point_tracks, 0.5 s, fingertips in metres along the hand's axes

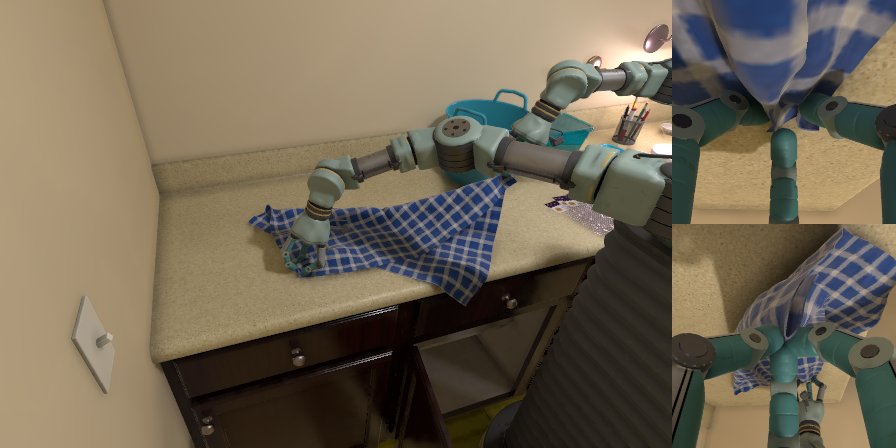R 429 -139 1020, -40 78 48, -29 38 -88, 0, tips 0 -9 144, 6 6 144, -4 2 143. L -91 103 975, -32 84 44, 77 50 -39, 18, tips 0 20 144, 14 -8 144, -13 -8 144. Camera 674, 1 -81 -59
0: (532.6, 127.0, 0.963)
1: (502.2, 167.9, 1.029)
2: (502.9, 170.0, 1.011)
3 thumb: (0.000, -0.009, 0.144)
4 index: (0.006, 0.006, 0.144)
5 middle: (-0.004, 0.002, 0.143)
10: (312.2, 224.0, 0.922)
11: (303.5, 269.2, 0.968)
12: (292.1, 260.8, 0.983)
13 thumb: (0.000, 0.020, 0.144)
14 index: (0.014, -0.008, 0.144)
15 middle: (-0.013, -0.008, 0.144)

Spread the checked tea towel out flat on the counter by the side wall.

0: (532.3, 127.0, 0.963)
1: (501.9, 167.4, 1.034)
2: (502.8, 170.6, 1.006)
3 thumb: (0.000, 0.008, 0.134)
4 index: (-0.014, -0.007, 0.127)
5 middle: (0.014, -0.009, 0.127)
10: (313.2, 224.9, 0.924)
11: (304.3, 269.7, 0.970)
12: (293.4, 261.7, 0.985)
13 thumb: (0.000, 0.017, 0.144)
14 index: (0.011, -0.006, 0.143)
15 middle: (-0.010, -0.006, 0.143)
